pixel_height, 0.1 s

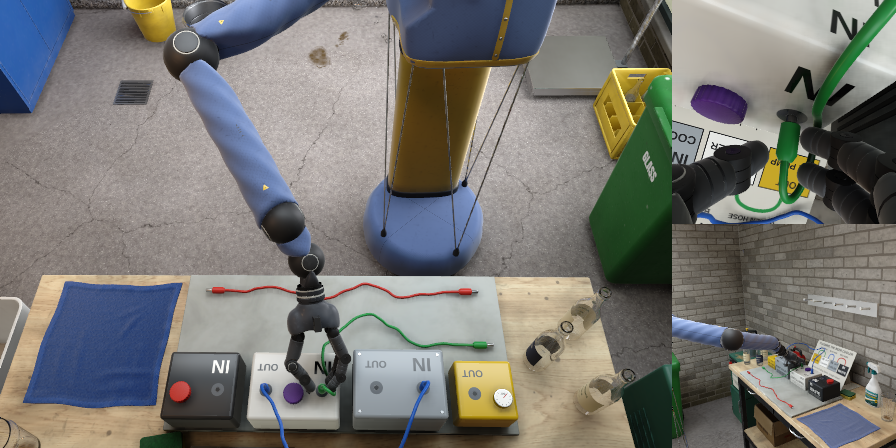R -57 1126 311, 10 61 -78, 96 14 23, 23, tips 0 -23 177, 15 22 179, -15 22 178. Base. Camera 1283, -2 85 53, 100 2 0

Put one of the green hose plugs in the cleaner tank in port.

R319380159515494508499t500500500i500499499m500500500 B500500500
